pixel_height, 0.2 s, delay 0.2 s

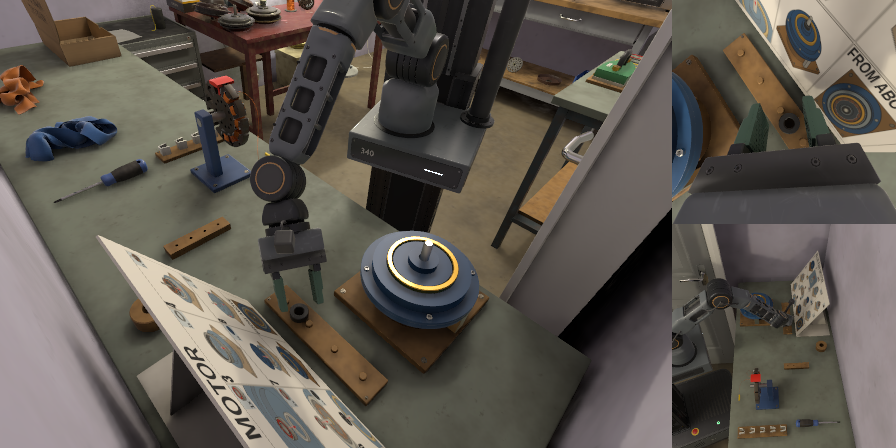R -31 481 342, 21 71 -67, -96 1 -29, 44. Base. Camera 547, 4 68 73, 100 -5 0

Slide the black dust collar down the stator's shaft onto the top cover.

R299302052500500500500 B500500500
